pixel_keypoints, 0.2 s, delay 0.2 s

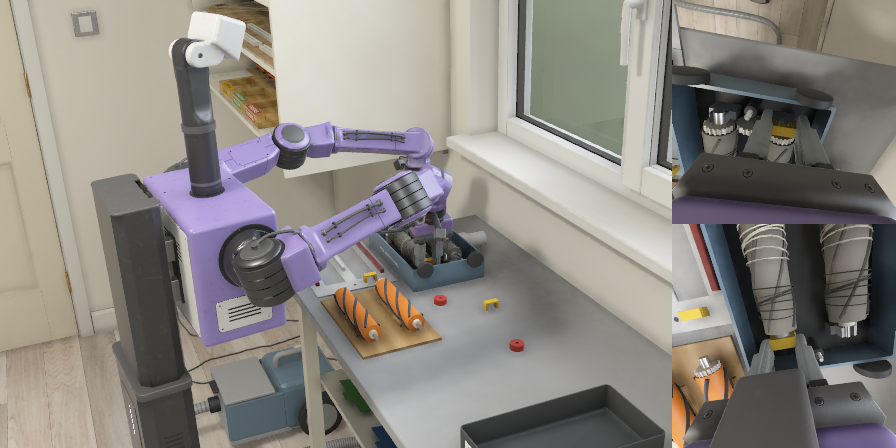R 217 87 2049, 1 84 54, 95 -19 27, 31. L 219 -10 2275, 6 92 40, 95 -18 27, 31. Base. Camera 964, -6 -92 -40

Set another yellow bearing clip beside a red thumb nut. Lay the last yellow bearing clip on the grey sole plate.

R593490500583556501598551499 L581420497589482496575486498 B500500500
